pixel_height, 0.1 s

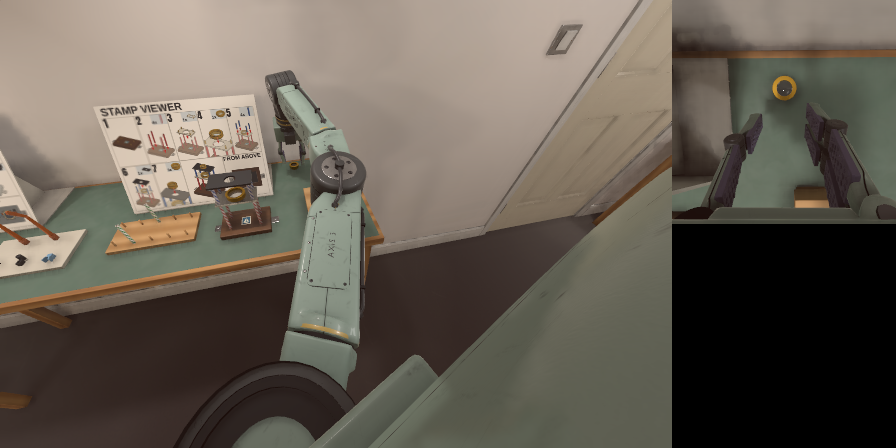R -150 444 724, -5 97 24, 98 0 21, 50. Base. Camera 516, 0 74 68, 100 0 0

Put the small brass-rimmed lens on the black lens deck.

R292157069500500500500 B523489500
